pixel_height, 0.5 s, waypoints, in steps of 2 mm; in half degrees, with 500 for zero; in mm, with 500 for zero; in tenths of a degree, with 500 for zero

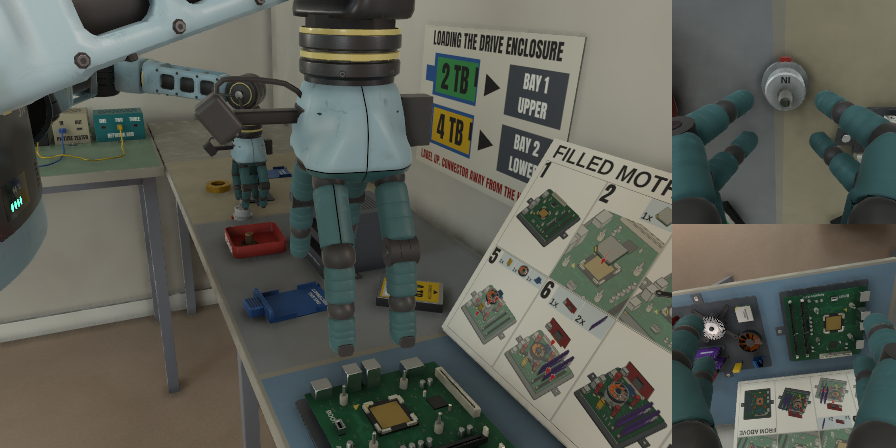R 8 175 335, 0 100 0, -25 0 97, 112, tips 19 -66 131, 19 66 131, -19 66 131, -19 -66 131. L -175 385 1091, 0 100 0, -38 0 92, 43, tips 19 30 131, 19 -29 131, -19 -29 131, -19 29 131. Base. Camera 1248, 1 38 93, 100 -2 0

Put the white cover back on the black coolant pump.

R343276536t500500500i500500500m500500500r500500500 L250205422500500500501t500500500i500499500m500500500r500500500 B500500500
